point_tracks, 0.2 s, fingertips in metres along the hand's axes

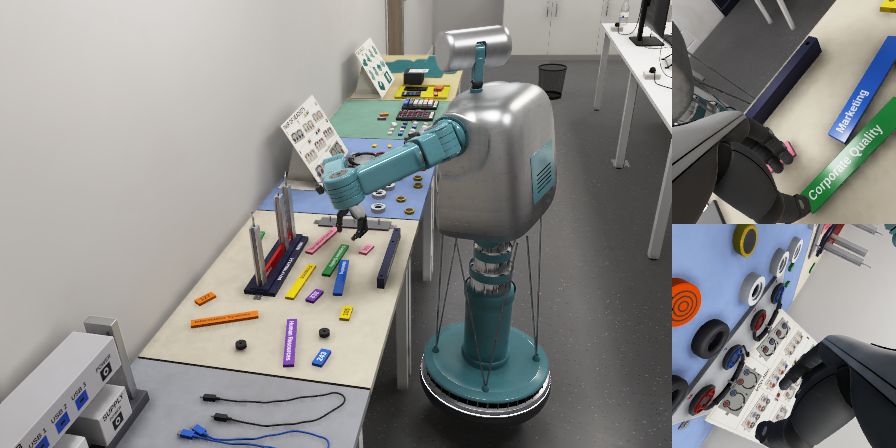R 314 -364 2507, -63 0 78, -72 37 -58, 27, tips 15 17 124, 15 76 125, 7 44 74. L 37 27 1941, -24 80 54, -87 -43 24, 38, tips 15 -20 125, 21 -73 125, 4 -73 125. Base. Camera 1005, -6 -88 -47
0: (431.9, 132.5, 2.414)
1: (413.8, 134.1, 2.521)
2: (406.5, 137.4, 2.493)
3 thumb: (0.015, 0.017, 0.124)
4 index: (0.015, 0.076, 0.125)
5 middle: (0.007, 0.044, 0.074)
10: (356.2, 200.9, 1.875)
11: (338.6, 227.6, 1.948)
12: (354.4, 235.4, 1.933)
13 thumb: (0.015, -0.020, 0.125)
14 index: (0.021, -0.073, 0.125)
15 middle: (0.004, -0.073, 0.125)
base: (0.000, 0.000, 0.000)

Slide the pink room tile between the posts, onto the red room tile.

0: (431.9, 132.5, 2.414)
1: (413.8, 134.2, 2.521)
2: (406.5, 137.4, 2.494)
3 thumb: (0.016, 0.018, 0.124)
4 index: (0.016, 0.076, 0.125)
10: (362.4, 200.6, 1.877)
11: (349.9, 230.1, 1.949)
12: (366.0, 235.9, 1.929)
14 index: (0.021, -0.072, 0.125)
